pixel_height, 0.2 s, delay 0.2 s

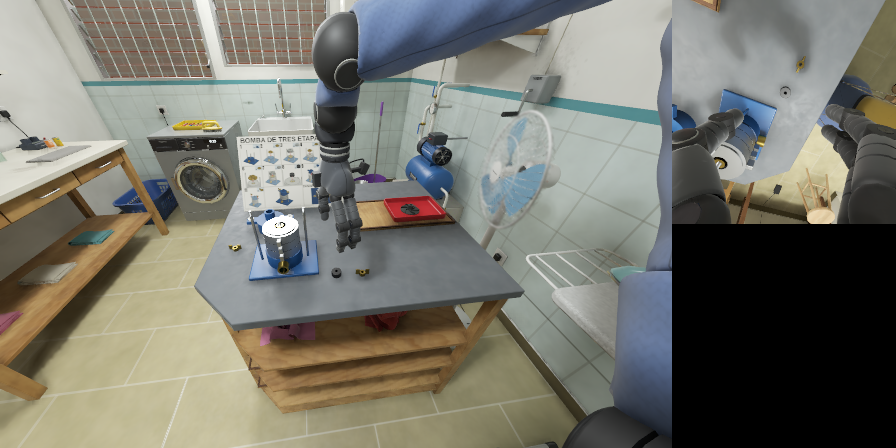R -4 333 450, -1 100 0, 42 1 -91, 108, tips 0 -66 176, 15 64 178, -15 64 178. Base. Head -12 36. Camera 507, 0 58 81, 100 0 0

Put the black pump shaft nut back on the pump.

R335247106500498499501t500500500i500501500m500501500 B500500500 E500500
